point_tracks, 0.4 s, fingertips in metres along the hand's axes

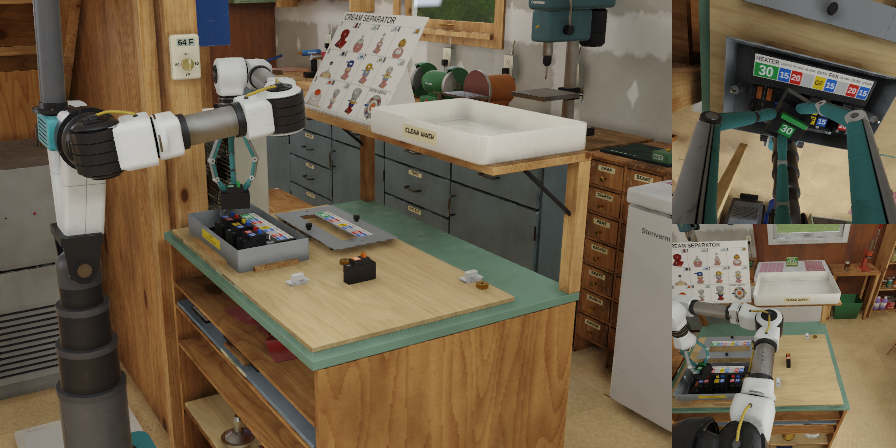R -266 -100 2092, 1 96 28, 19 28 -94, 37, tips 0 -19 197, 25 11 199, -26 12 199. Base. Camera 1558, -1 -95 -30
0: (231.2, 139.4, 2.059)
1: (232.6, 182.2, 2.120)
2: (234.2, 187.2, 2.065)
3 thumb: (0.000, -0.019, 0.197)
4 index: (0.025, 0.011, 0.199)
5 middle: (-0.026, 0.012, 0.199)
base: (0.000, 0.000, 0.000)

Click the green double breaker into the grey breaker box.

0: (218.3, 146.7, 2.113)
1: (217.8, 188.9, 2.166)
2: (223.5, 192.3, 2.130)
3 thumb: (0.000, -0.014, 0.195)
4 index: (0.005, 0.006, 0.194)
5 middle: (-0.007, 0.007, 0.194)
